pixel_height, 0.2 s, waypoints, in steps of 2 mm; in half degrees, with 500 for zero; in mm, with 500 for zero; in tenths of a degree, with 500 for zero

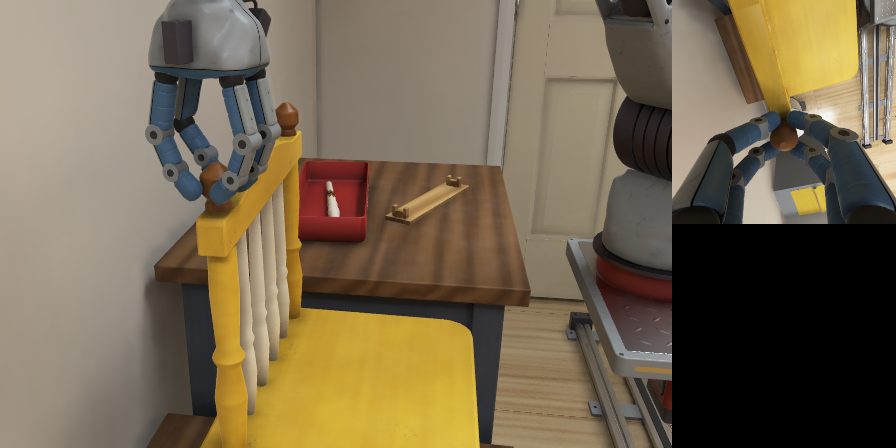R -102 179 571, 0 100 -1, 93 0 -38, 6, tips 18 -11 147, 18 11 147, -18 12 147, -18 -13 147. Base. Camera 1191, 0 36 93, 100 0 0

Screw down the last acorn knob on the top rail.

R216179506500443500494t500503500i500497500m500496500r500505500 B500501500
